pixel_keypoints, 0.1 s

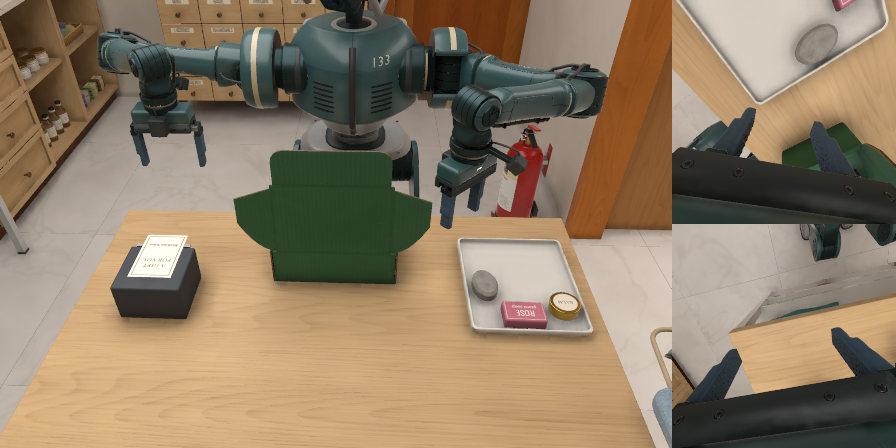R -337 -134 1169, 2 78 62, 100 2 -6, 110. L 227 -21 1027, 2 78 62, -75 42 -51, 67. Base. Camera 742, -2 -78 -62

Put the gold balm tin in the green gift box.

R326324500308402500369403500 L666414473645518469665480481 B500500500
